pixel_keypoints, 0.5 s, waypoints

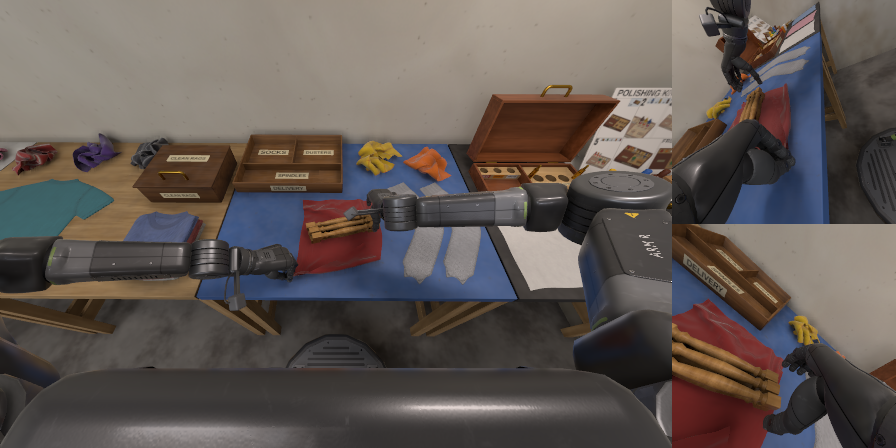R 114 -27 690, 0 46 89, -6 -89 46, 77, tips 15 2 124, 21 92 126, 4 94 125, -13 95 122, -28 95 107. L -134 147 621, 11 58 81, -87 45 -21, 0, tips 13 -47 123, 23 -48 125, 4 -51 125, -12 -47 122, -27 -48 110. Base. Head 0 54. Camera 624, 0 -58 -82

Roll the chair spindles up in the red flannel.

R540458477535508480534486461t500522500i500478500m500477500r500477500l501479502 L437548500t504483492i497511495m500506497r500500500l500500500 B500500500
